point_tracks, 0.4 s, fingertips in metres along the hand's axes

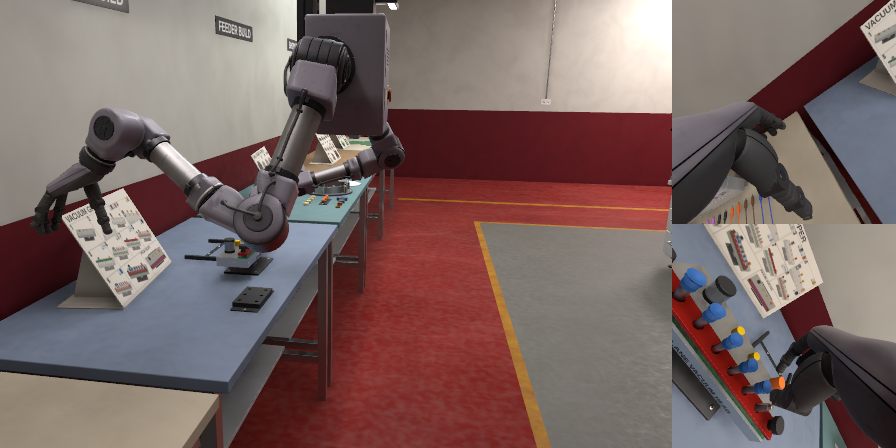R -265 -28 1954, -11 77 63, -99 -10 -4, 13, tips 15 27 124, 22 66 125, 5 44 64, -12 43 57, -28 39 52. L -508 7 1108, -1 97 24, 99 4 -12, 96, tips 15 12 123, 26 -105 124, 5 -106 125, -16 -106 122, -40 -102 103. Base. Camera 615, 1 -97 -24
0: (259.9, 187.1, 1.879)
1: (263.8, 215.6, 1.954)
2: (254.3, 214.6, 1.953)
3 thumb: (0.015, 0.027, 0.124)
4 index: (0.022, 0.066, 0.125)
5 middle: (0.005, 0.044, 0.064)
6 ring: (-0.012, 0.043, 0.057)
7 little: (-0.028, 0.039, 0.052)
10: (71.4, 166.1, 1.079)
11: (105.5, 227.7, 1.101)
12: (50.5, 225.4, 1.115)
13 thumb: (0.015, 0.012, 0.123)
14 index: (0.026, -0.105, 0.124)
15 middle: (0.005, -0.106, 0.125)
16 ring: (-0.016, -0.106, 0.122)
17 little: (-0.040, -0.102, 0.103)
base: (0.000, 0.000, 0.000)

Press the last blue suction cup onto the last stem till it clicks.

0: (253.1, 177.0, 1.927)
1: (256.6, 208.5, 1.984)
2: (246.4, 208.6, 1.975)
3 thumb: (0.015, 0.026, 0.124)
4 index: (0.022, 0.068, 0.126)
5 middle: (0.005, 0.044, 0.073)
6 ring: (-0.012, 0.041, 0.065)
7 little: (-0.027, 0.038, 0.059)
10: (71.6, 166.1, 1.079)
11: (105.6, 227.7, 1.102)
12: (50.5, 225.4, 1.115)
